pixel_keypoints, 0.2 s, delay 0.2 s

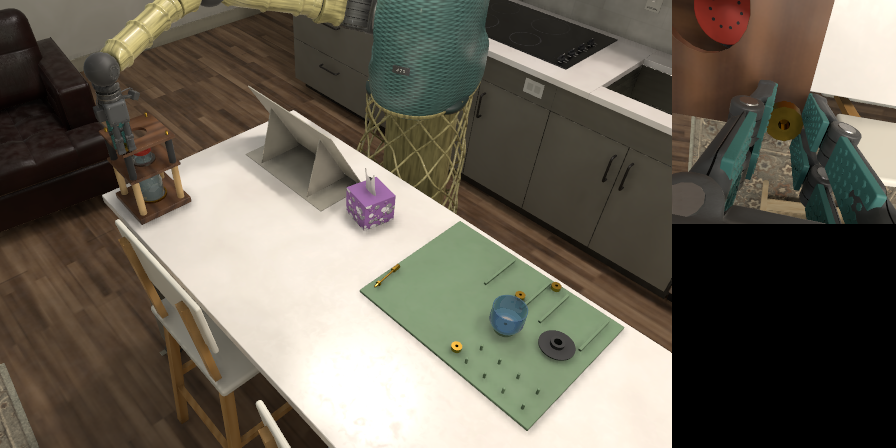R -606 -230 1666, 0 74 67, 58 55 -61, 23. Base. Camera 1250, 1 -74 -67

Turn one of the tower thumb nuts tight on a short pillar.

R278323500290376496287381504 B500500500
